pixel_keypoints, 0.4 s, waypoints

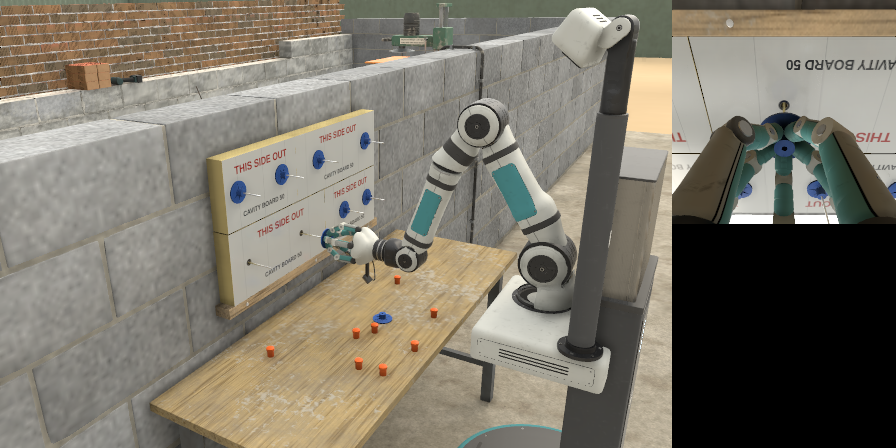R -13 44 1705, -85 -17 51, -33 -58 -75, 15, tips 0 -15 146, 15 -5 146, 9 13 146, -9 12 146, -14 -5 146. Base. Camera 882, -2 -94 -35

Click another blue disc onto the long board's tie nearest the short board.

R527533504493523501490518507t500507496i492505495m495492495r507491494l505501497 B500500500
